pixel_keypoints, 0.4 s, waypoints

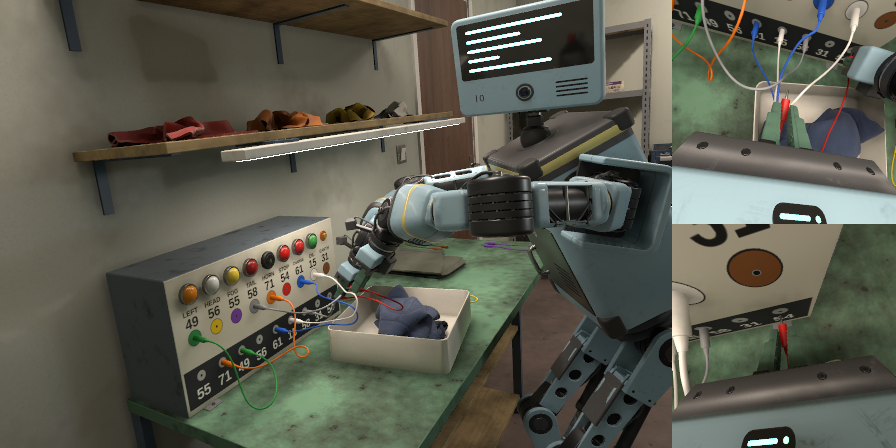R 12 202 1370, -40 78 48, 55 -22 81, 11. L 53 146 1138, -39 78 49, 55 -23 80, 11. Base. Camera 560, -10 -97 -20

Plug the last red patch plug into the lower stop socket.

R518557504498604507502601501 L543533500523588496519592504 B500500500
